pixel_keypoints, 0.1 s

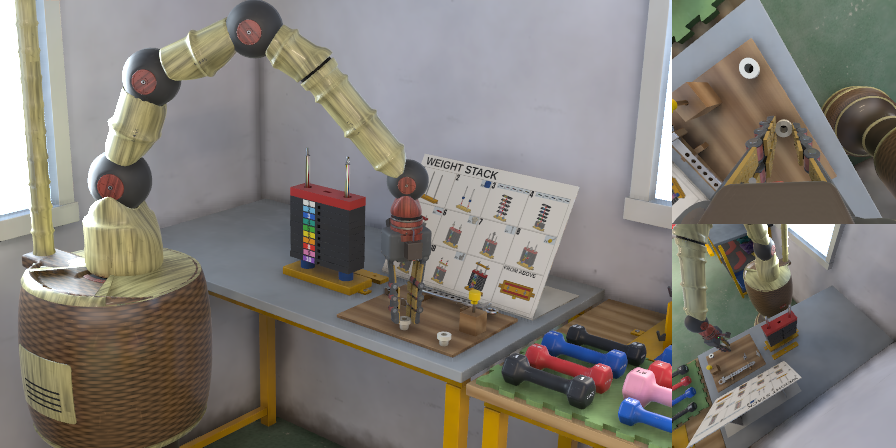R 139 179 2058, 0 96 30, -94 9 -31, 25. Base. Camera 1562, 1 -95 -30

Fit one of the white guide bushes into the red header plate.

R567528497571610496562611499 B500500500
